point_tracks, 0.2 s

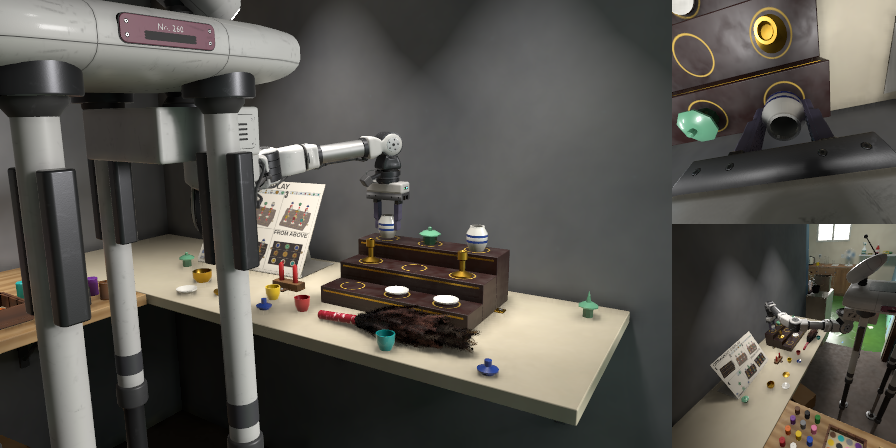R 145 2 1563, 2 98 20, -82 -10 56, 49. Base. Camera 485, -2 -98 -20
0: (386.8, 180.9, 1.539)
1: (397.8, 225.0, 1.544)
2: (376.2, 222.6, 1.583)
base: (0.000, 0.000, 0.000)

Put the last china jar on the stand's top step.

0: (387.0, 182.4, 1.540)
1: (400.0, 226.7, 1.541)
2: (374.0, 223.6, 1.588)
